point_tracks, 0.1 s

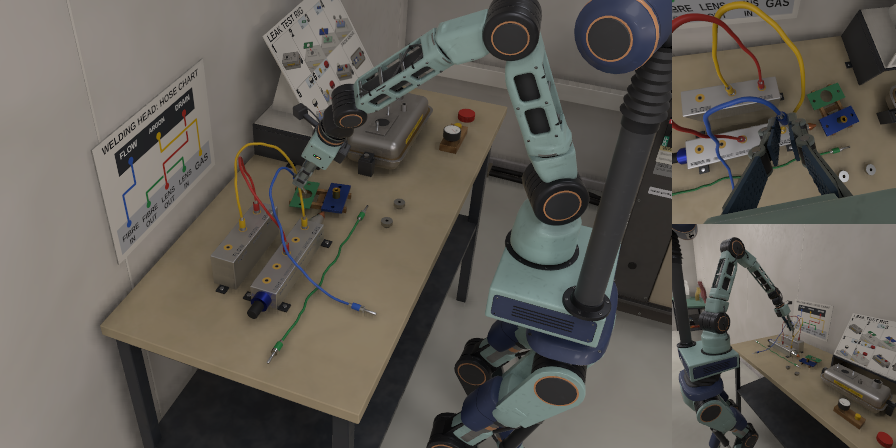R -75 -106 1705, -36 43 83, 37 -75 55, 14. Base. Camera 1204, 0 -78 -63
0: (319.9, 148.0, 1.606)
1: (298.6, 180.8, 1.696)
2: (304.6, 170.1, 1.714)
base: (0.000, 0.000, 0.000)

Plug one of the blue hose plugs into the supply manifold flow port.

0: (304.9, 160.6, 1.583)
1: (278.8, 187.5, 1.673)
2: (283.8, 182.2, 1.685)
